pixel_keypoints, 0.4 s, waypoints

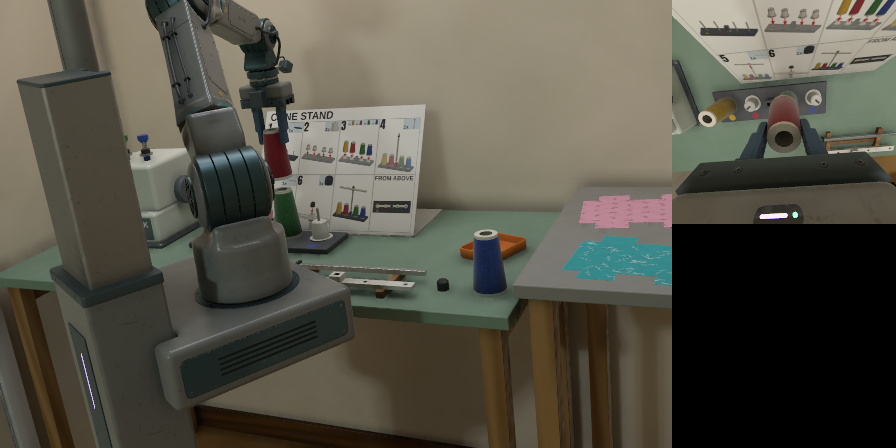R -138 -190 1809, 14 94 30, 88 2 -47, 45. Base. Camera 595, -13 -94 -30

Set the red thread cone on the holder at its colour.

R389331527389409525408408528 B500500500
